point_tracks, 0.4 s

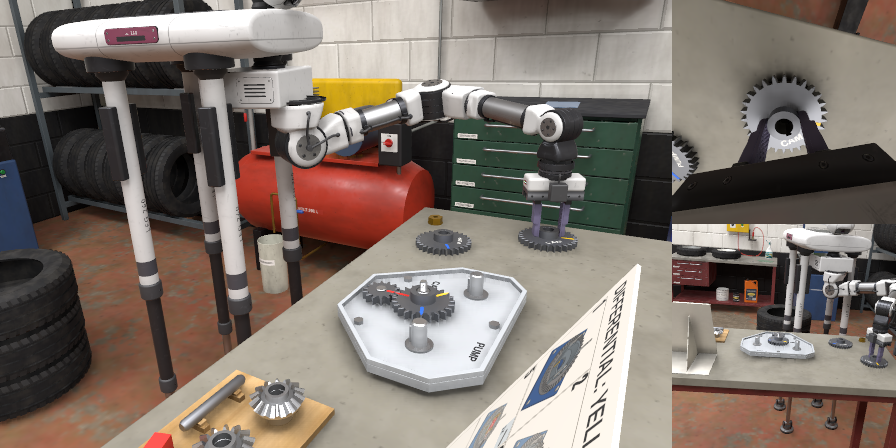R 455 13 1073, 4 94 34, 99 1 -13, 40. Base. Camera 429, -4 -94 -34
0: (553.5, 174.9, 1.032)
1: (532.6, 229.1, 1.077)
2: (562.1, 229.4, 1.069)
base: (0.000, 0.000, 0.000)

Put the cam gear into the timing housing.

0: (551.9, 155.8, 1.000)
1: (540.2, 212.4, 1.044)
2: (550.9, 212.8, 1.039)
